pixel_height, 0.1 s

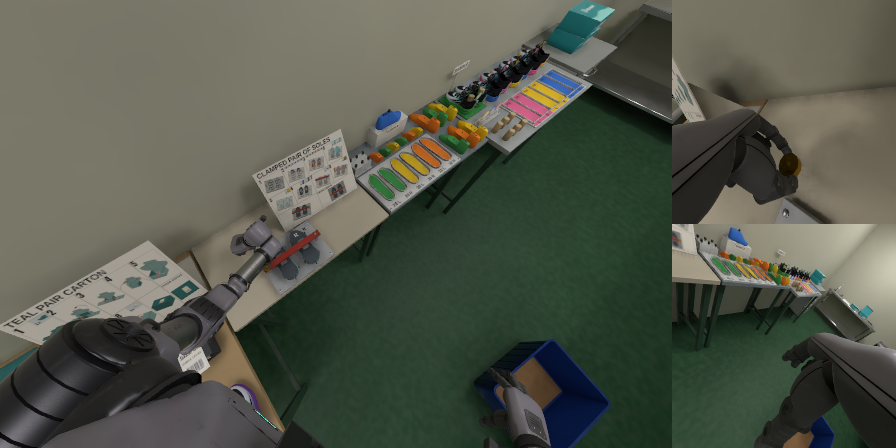R 388 698 -144, 0 100 0, 53 0 85, 96, tips 15 -12 123, 26 105 124, 5 106 125, -16 106 122, -40 102 103. L -376 906 333, -1 100 0, 100 1 -3, 13, tips 14 -27 124, 22 -67 126, 5 -44 68, -11 -40 59, -27 -37 54. Base. Head 32 64. Camera 949, 0 90 44, 100 0 0

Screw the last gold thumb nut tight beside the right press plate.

R489396251t500500500 L255242075500500500487t502490498i499512497m500500497r500500499l500499498 B500500500
